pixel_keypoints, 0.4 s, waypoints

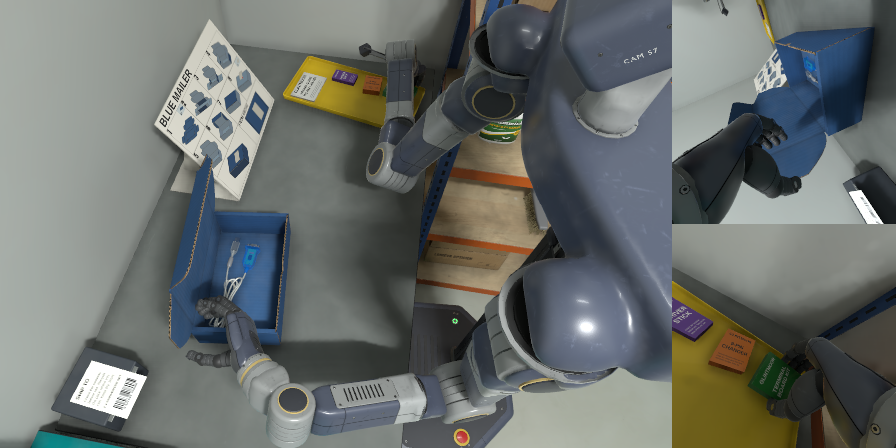R 184 -384 1320, -1 52 85, 41 -78 48, 55, tips 16 12 124, 21 82 125, 4 82 125, -13 81 122, -27 79 109. L -234 192 803, -94 2 35, -18 83 -52, 59, tips 15 -10 125, 21 -84 125, 4 -84 125, -13 -85 122, -27 -87 109. Base. Camera 1760, 1 -52 -85

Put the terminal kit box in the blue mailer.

R547232460540299464544277461t500516498i500491499m500495499r500497500l500500500 L426669500t500500500i500500500m500500500r500500500l500500500 B500500500
